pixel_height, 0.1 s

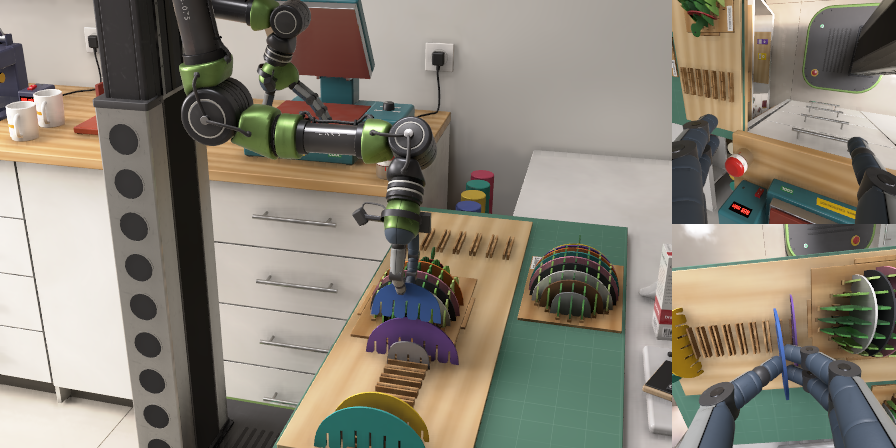R 98 697 1337, 0 100 0, 29 0 96, 0, tips 0 -8 144, 12 7 146, -12 7 146. L -101 599 1926, 29 95 -9, -91 31 28, 126, tips 0 75 145, 12 -74 147, -12 -74 147. Base. Camera 859, -1 40 92, 100 2 0

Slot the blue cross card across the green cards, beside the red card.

R407262166502500499500t500516491i500487493m500487494 L294124260500500500500 B500500500
